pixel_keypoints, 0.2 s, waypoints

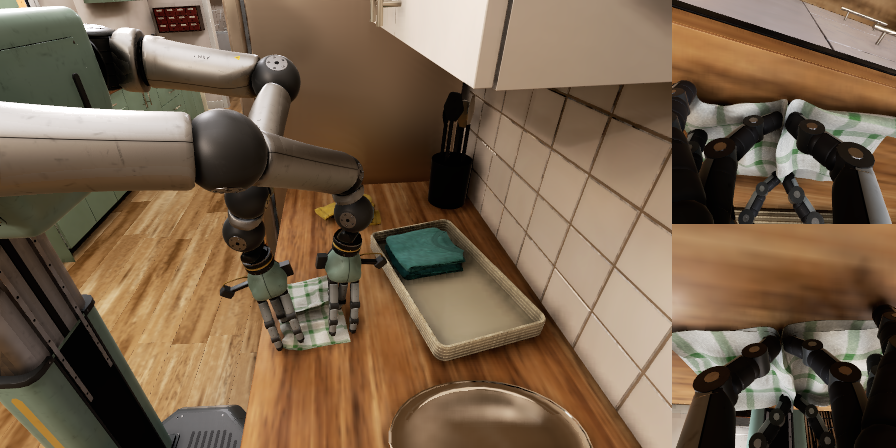R -4 175 817, -17 85 51, 24 53 -81, 0, tips 0 -11 146, 23 79 145, 0 6 147, -23 82 143. L -114 196 796, 24 78 57, -23 -53 82, 0, tips 0 10 145, 23 -78 145, 0 -7 147, -23 -77 145. Base. Camera 1524, -4 -83 -55

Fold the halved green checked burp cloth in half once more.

R506553501496611500498620500t500515493i500499500m500479489r500495502 L429574502447625502448635502t500487494i500500500m500522489r500499500 B500500500
